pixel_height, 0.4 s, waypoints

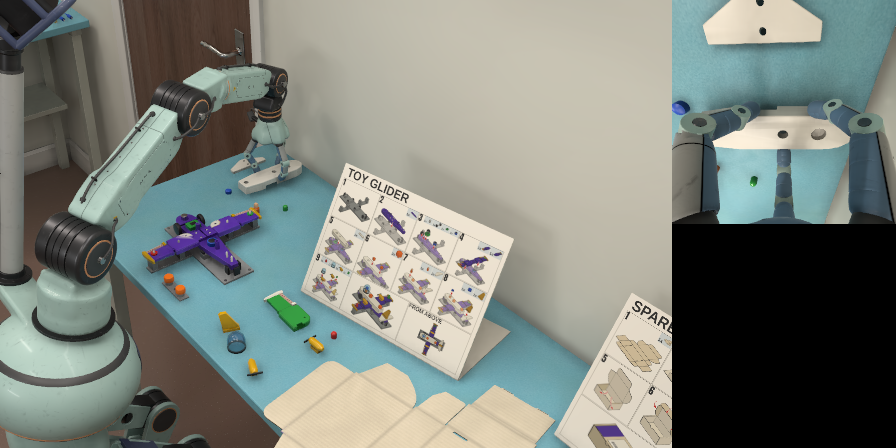R -161 1268 2057, 0 100 -1, 99 0 12, 62, tips 0 -37 146, 33 18 146, -37 21 147. Base. Camera 1300, 0 57 82, 100 0 0

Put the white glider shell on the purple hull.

R257166072500441500485t500504498i493500499m511493497 B500500500
